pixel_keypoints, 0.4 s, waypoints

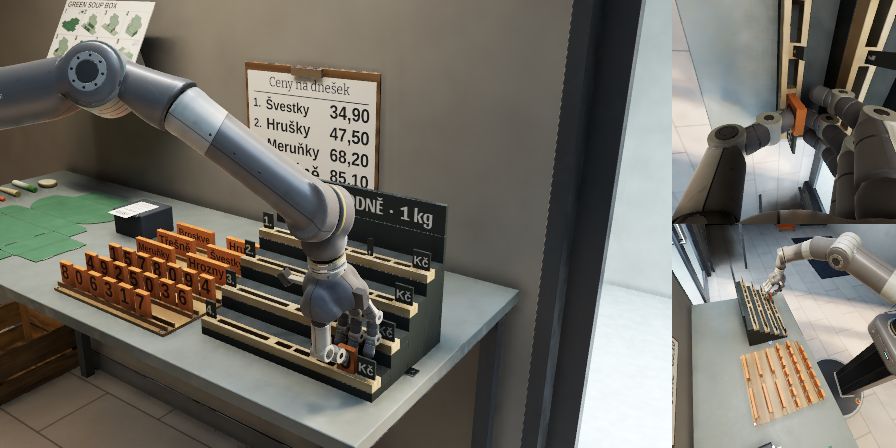R 9 221 1131, 12 86 50, 57 -47 67, 8, tips 0 0 170, 30 37 178, 0 30 179, -30 37 178. Camera 1517, 0 -94 -34

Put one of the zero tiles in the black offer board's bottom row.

R496608500498702497510683503t500493504i500500500m500503500r500500500
